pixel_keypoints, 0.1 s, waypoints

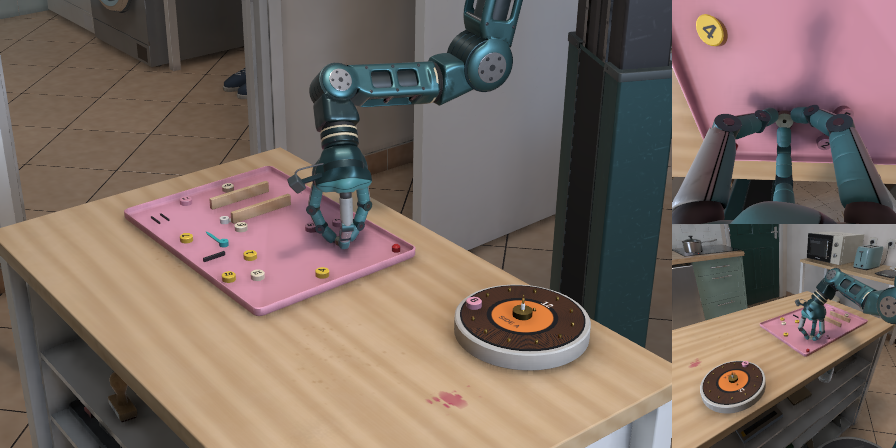R 10 19 1837, 1 90 44, -16 -44 89, 18, tips 0 -17 152, 16 9 152, -14 8 152. Base. Camera 860, -2 -89 -45

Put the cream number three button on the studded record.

R502396496505501500502492494t500503499i497498499m505497499 B499500500
